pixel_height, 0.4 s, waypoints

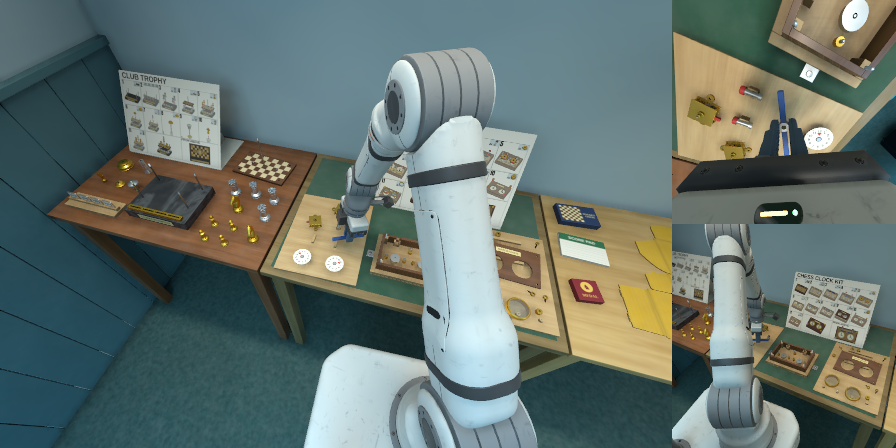R 38 704 502, -11 99 0, 24 3 -97, 13. Base. Camera 764, 0 79 61, 100 0 0

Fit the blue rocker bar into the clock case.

R374232093498523495496 B500500500
